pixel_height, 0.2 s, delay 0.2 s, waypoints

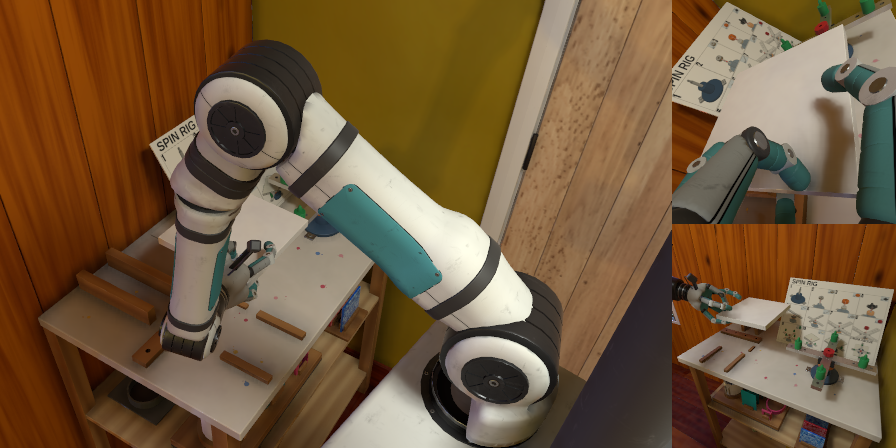R -131 752 794, 12 28 95, -4 96 -27, 61, tips 0 18 114, 57 -18 147, 29 41 147, -26 39 148, -57 -18 147. Base. Camera 952, 4 65 76, 100 -7 0

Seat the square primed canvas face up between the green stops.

R266224199500501500484t500502498i500500500m500497500r503492498l500500500 B500500500
